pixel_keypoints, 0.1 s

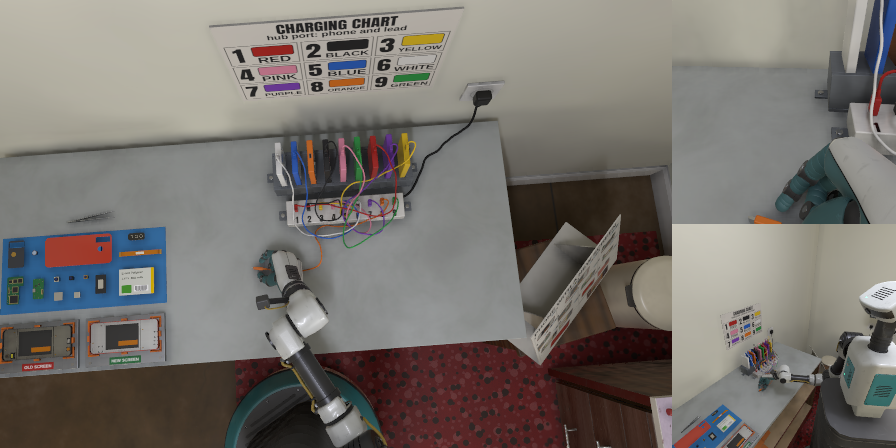R -181 107 1256, -61 9 79, 8 -98 17, 10, tips 15 29 124, 15 65 125, 6 44 75, -10 40 66, -22 39 59. Base. Camera 2091, -1 -17 -99

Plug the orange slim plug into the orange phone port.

R452563503425574503427555503t500500500i500500500m500500500r500500500l501500499 B500500500
